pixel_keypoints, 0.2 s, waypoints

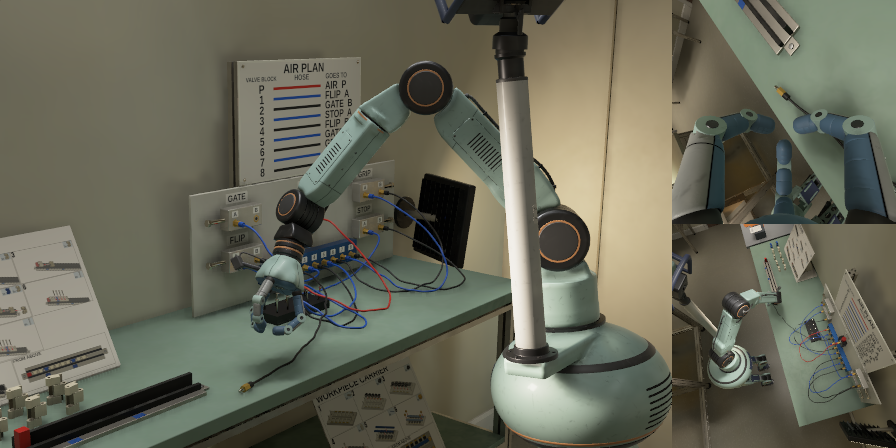R -134 205 1702, -25 91 -34, 35 41 84, 24, tips 0 -20 133, 17 10 133, -17 10 132. Base. Camera 659, 1 -98 -21

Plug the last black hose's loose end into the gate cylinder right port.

R438599488422686489429692488t500500500i500500500m500500500
